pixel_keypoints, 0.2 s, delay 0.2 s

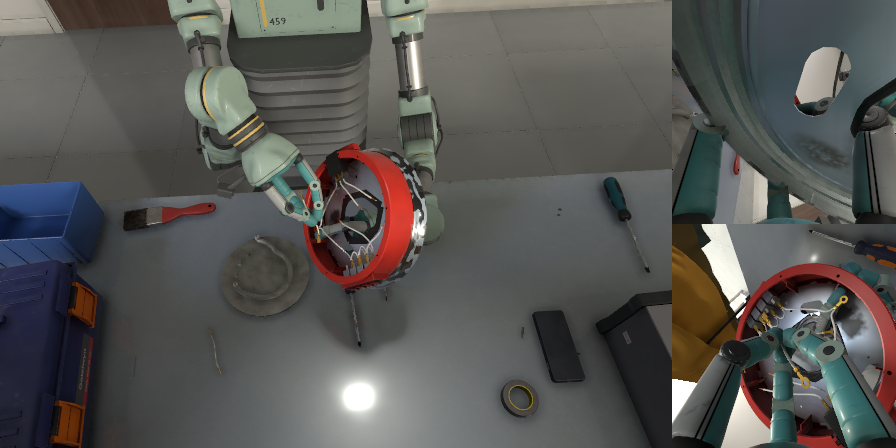R -41 -16 743, 58 75 31, 39 -59 71, 0, tips 0 -7 149, 5 2 148, -5 2 148. L -38 28 847, -94 11 -33, 28 -35 -90, 16, tips 0 19 138, 7 -13 137, -4 -13 136. Camera 1664, -2 -54 -84

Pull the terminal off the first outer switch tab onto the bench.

R426396495464498478478468512t500529481i470484475m530484475 L536509498480517507478523491t500479492i478521480m518522483
